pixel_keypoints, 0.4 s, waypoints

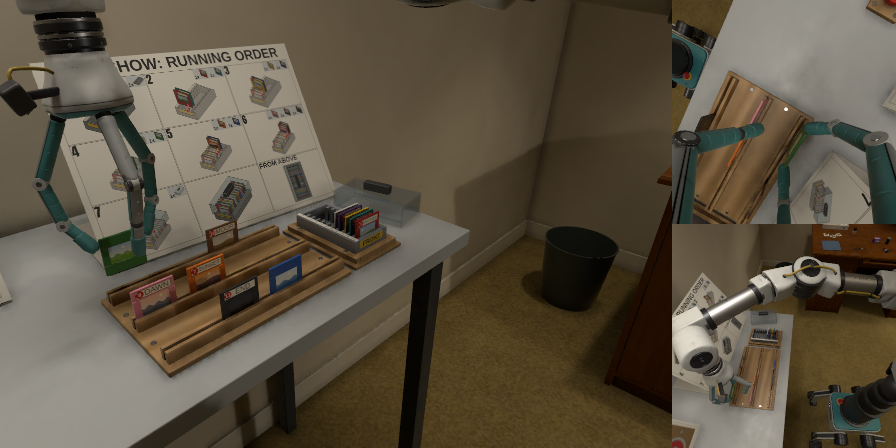R -244 16 535, 7 92 38, -70 -23 68, 57, tips 0 -34 200, 31 17 199, -30 17 200. Base. Camera 350, 0 -89 -45

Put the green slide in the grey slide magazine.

R312303523329473516337443537t500501500i497499500m502500500
